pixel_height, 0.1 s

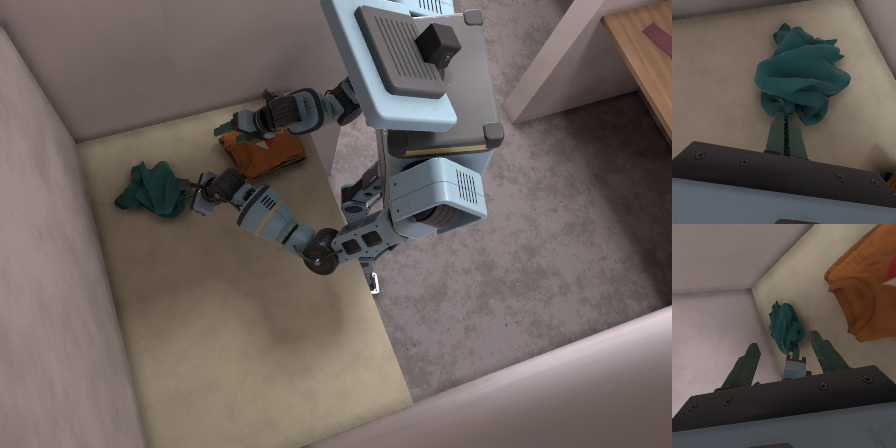R -140 1442 806, -72 69 2, 68 71 16, 70. L -255 1593 674, -59 80 12, 20 0 98, 3. Base. Camera 1670, 10 93 36, 99 -11 0

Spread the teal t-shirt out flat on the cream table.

R228135228 L188199102500497505501 B500500500
